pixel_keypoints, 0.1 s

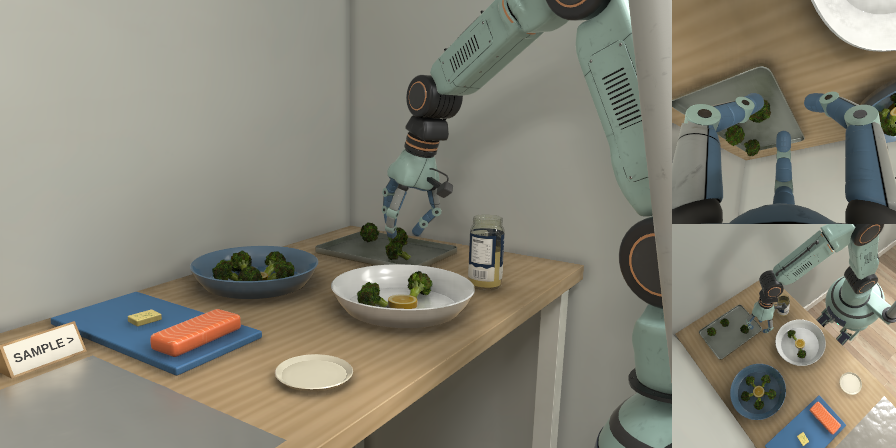R 121 3 1281, -20 89 41, -98 -18 -9, 49, tips 0 -33 147, 28 17 147, -29 16 147. Base. Camera 1238, -1 -97 -23

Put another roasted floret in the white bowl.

R582413535585503533548492536t500499500i500500500m500500500
